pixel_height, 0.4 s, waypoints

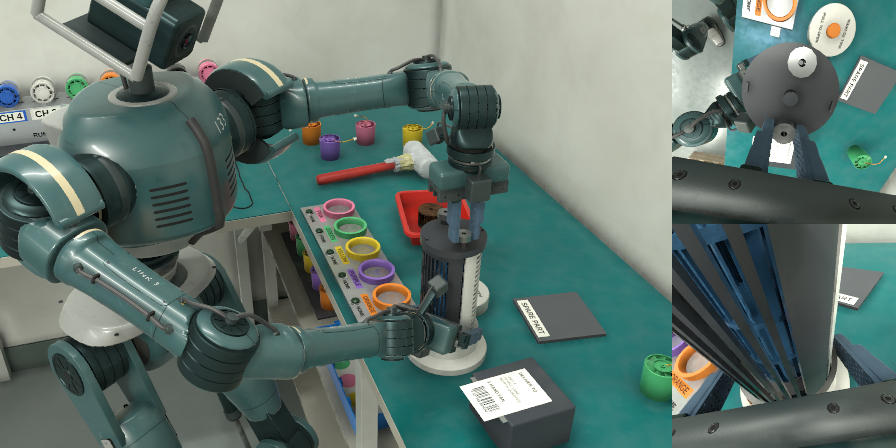R 175 809 1006, 50 47 73, 82 0 -57, 107. L 188 606 977, 0 100 1, 96 0 27, 23. Base. Camera 871, -1 52 86, 100 2 0

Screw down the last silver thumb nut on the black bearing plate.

R445322062500500500492 L463231265500457500515
